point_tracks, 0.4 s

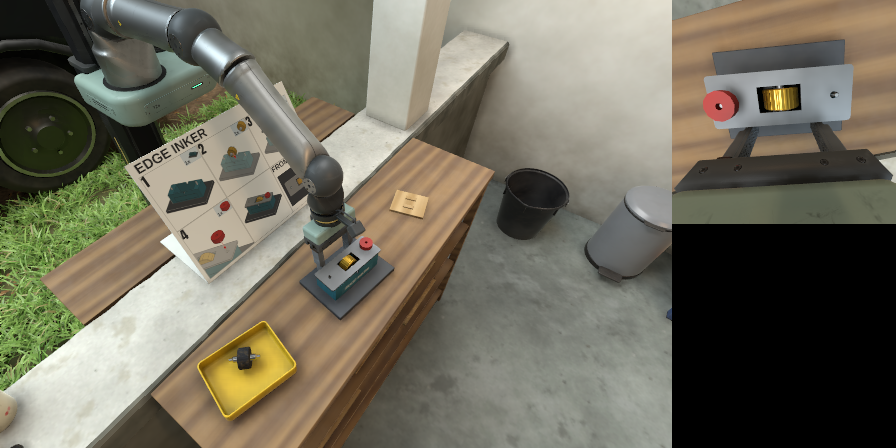R -3 74 853, 10 73 68, -70 53 -47, 72. Base. Camera 732, 0 -66 -75
0: (327.9, 216.4, 0.772)
1: (347.9, 244.3, 0.875)
2: (319.1, 267.7, 0.831)
base: (0.000, 0.000, 0.000)

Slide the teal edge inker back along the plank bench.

0: (333.1, 219.1, 0.764)
1: (354.4, 247.9, 0.864)
2: (325.5, 271.9, 0.820)
